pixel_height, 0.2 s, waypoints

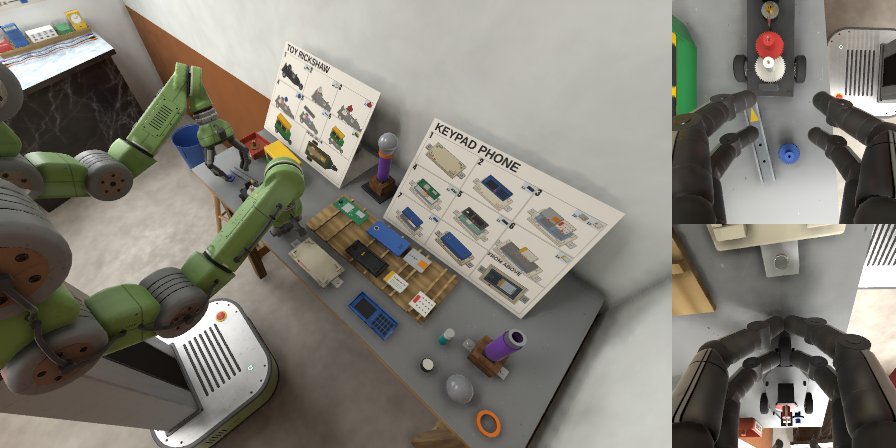R -159 695 508, -19 95 25, -78 1 -63, 0, tips 18 -6 146, 18 7 146, -18 12 146, -18 -11 147. L -312 642 670, 27 90 -33, -79 1 -62, 47, tips 18 32 146, 18 -31 146, -18 -32 147, -18 31 147. Base. Camera 721, -1 81 59, 100 1 0

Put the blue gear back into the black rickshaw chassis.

R281224024500500500500t500502499i500496498m500494498r500507498 L227168067500501501501t500501501i500500500m500500500r500501500 B500500500
